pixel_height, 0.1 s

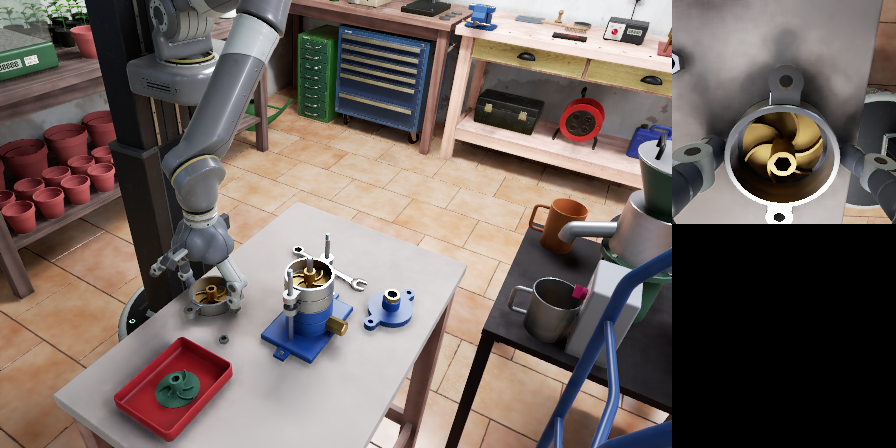R -219 686 720, 0 100 0, -86 0 51, 93, tips 0 -60 176, 30 125 157, 0 56 178, -30 124 157. Camera 713, 3 58 82, 100 -5 0

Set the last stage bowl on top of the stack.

R210289027500500500492t500504500i500499501m500498499r500500500
